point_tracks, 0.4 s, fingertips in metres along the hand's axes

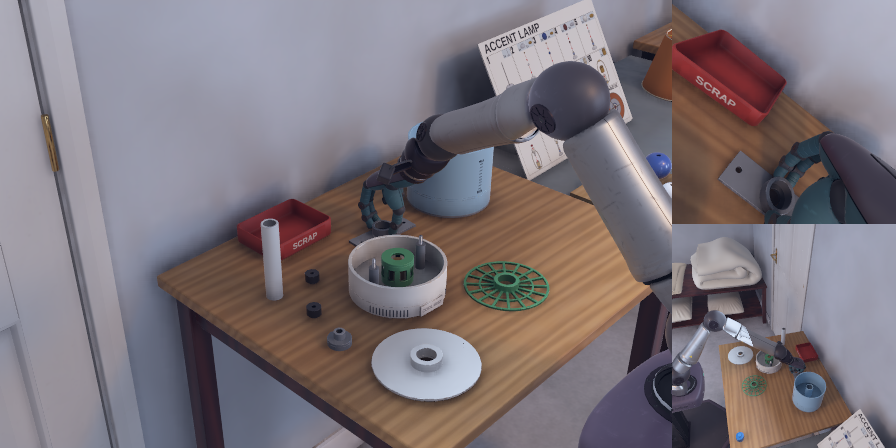R 86 1 1632, 2 86 52, -69 -36 63, 31, tips 15 25 124, 24 71 125, 6 70 125, -10 43 56, -22 42 51. Base. Camera 867, -2 -86 -52
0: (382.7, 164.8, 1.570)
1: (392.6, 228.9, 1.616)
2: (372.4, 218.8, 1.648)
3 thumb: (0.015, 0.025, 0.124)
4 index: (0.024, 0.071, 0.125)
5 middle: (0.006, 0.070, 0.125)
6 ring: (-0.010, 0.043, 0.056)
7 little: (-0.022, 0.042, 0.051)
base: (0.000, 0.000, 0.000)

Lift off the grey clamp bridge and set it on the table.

0: (382.8, 165.5, 1.570)
1: (394.3, 230.4, 1.614)
2: (370.9, 218.6, 1.650)
3 thumb: (0.015, 0.021, 0.124)
4 index: (0.024, 0.075, 0.125)
5 middle: (0.006, 0.075, 0.125)
7 little: (-0.021, 0.042, 0.051)
